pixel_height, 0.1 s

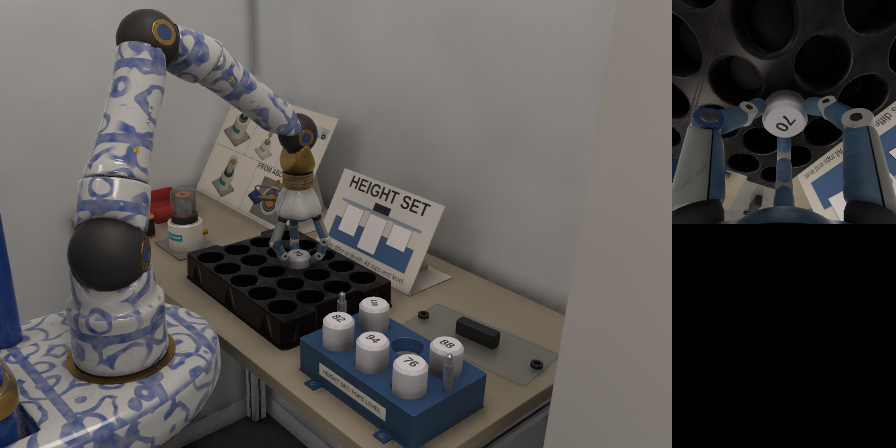R -65 602 1261, 0 100 0, 74 0 68, 46, tips 0 -30 146, 28 16 146, -26 15 146. Base. Camera 673, 1 39 92, 100 -2 0

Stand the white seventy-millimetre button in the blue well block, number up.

R297250082500500500484t500513495i483490493m515491493
